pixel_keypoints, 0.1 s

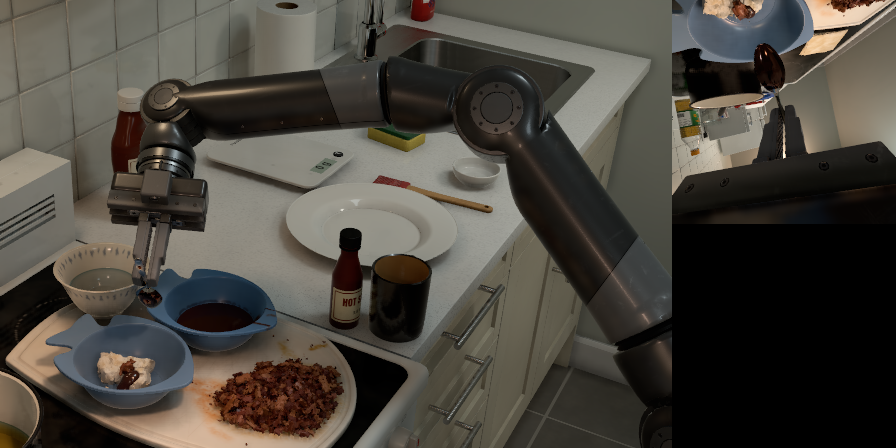R -217 56 1196, -7 86 -50, 100 9 1, 6. Camera 809, 6 -87 -48

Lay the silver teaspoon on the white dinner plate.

R352418517330555529348557529
